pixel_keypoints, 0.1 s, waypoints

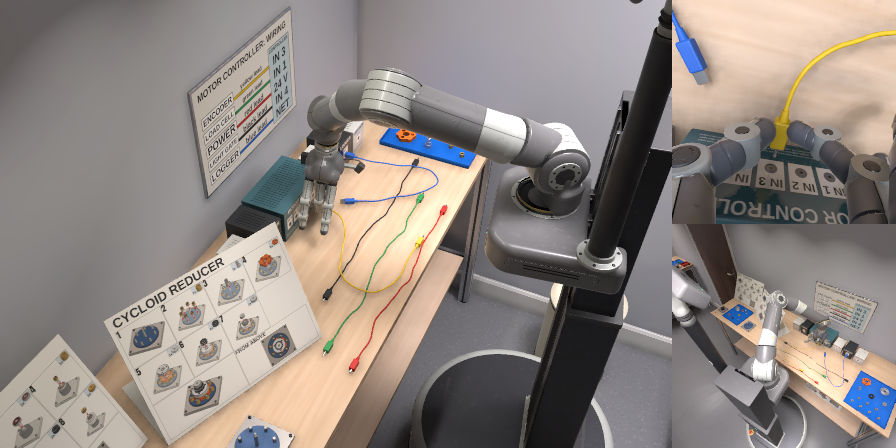R -34 -55 1967, -5 76 65, -25 62 -75, 8, tips 0 -19 175, 30 103 174, 0 13 177, -30 94 176. Camera 1346, -1 -74 -68

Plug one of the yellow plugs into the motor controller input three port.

R485412502485462500483470504t500516493i500505497m500476488r500500500
